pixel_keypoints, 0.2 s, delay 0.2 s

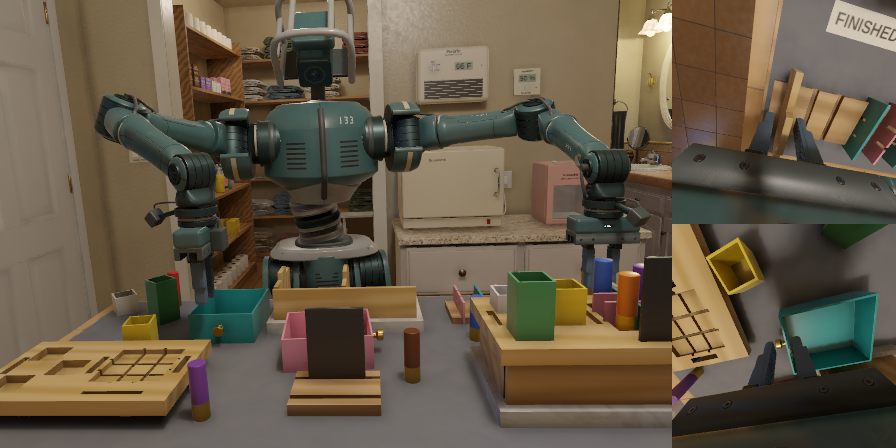R -225 120 848, 5 98 18, 7 -19 98, 24. L 487 104 913, 4 98 18, -100 3 7, 28. Base. Camera 365, -4 -98 -18

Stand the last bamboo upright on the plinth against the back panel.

R362500500 L764488501755584499766583502 B500500500
